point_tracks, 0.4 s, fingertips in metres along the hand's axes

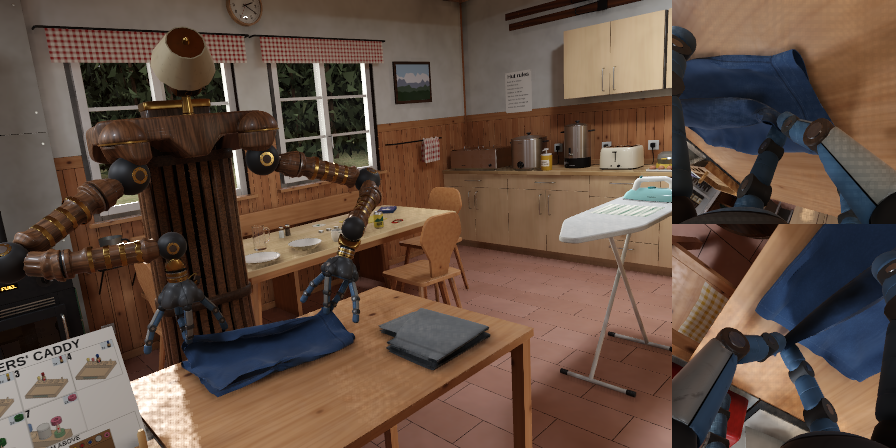R -446 339 1463, 10 98 19, 56 11 -82, 0, tips 0 -11 178, 115 0 177, 0 8 180, -116 0 177. L -24 284 1638, -30 95 -9, 57 25 78, 0, tips 0 3 179, 116 0 177, -6 -12 184, -115 0 177. Base. Camera 1481, -10 -98 -20
0: (180.2, 298.1, 1.440)
1: (185.6, 334.9, 1.471)
2: (187.6, 336.8, 1.455)
3 thumb: (0.000, -0.011, 0.178)
4 index: (0.115, 0.000, 0.177)
5 middle: (0.000, 0.008, 0.180)
6 ring: (-0.116, 0.000, 0.177)
10: (338.3, 273.0, 1.650)
11: (329.5, 307.6, 1.646)
12: (326.0, 306.9, 1.631)
13 thumb: (0.000, 0.003, 0.179)
14 index: (0.116, 0.000, 0.177)
15 middle: (-0.006, -0.012, 0.184)
16 ring: (-0.115, 0.000, 0.177)
base: (0.000, 0.000, 0.000)

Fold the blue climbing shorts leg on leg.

0: (180.1, 303.9, 1.454)
1: (185.4, 340.2, 1.485)
2: (187.4, 342.2, 1.469)
3 thumb: (0.000, 0.019, 0.155)
4 index: (0.116, 0.000, 0.177)
5 middle: (0.000, -0.038, 0.138)
6 ring: (-0.117, 0.000, 0.176)
10: (336.9, 276.3, 1.656)
11: (329.0, 310.9, 1.654)
12: (325.0, 310.2, 1.640)
13 thumb: (0.000, -0.030, 0.153)
15 middle: (0.000, 0.045, 0.137)
